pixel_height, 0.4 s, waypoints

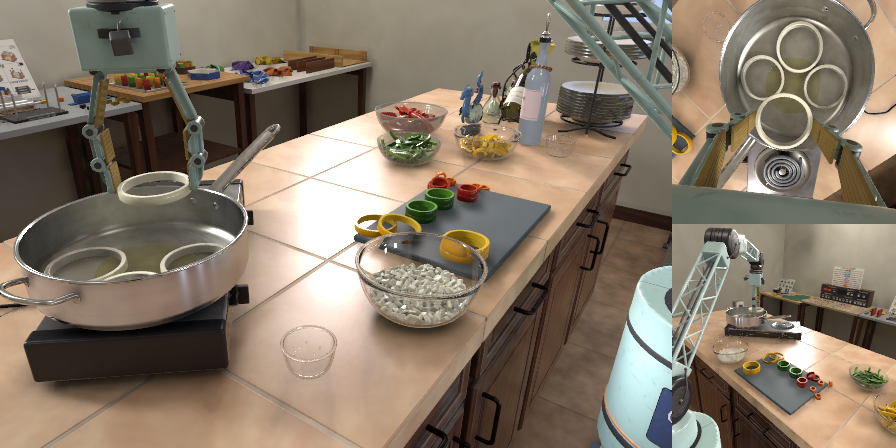R -276 280 756, 2 100 1, -100 2 -8, 108. Base. Camera 493, 0 43 90, 100 0 0

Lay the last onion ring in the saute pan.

R150218143499500502496 B500500500
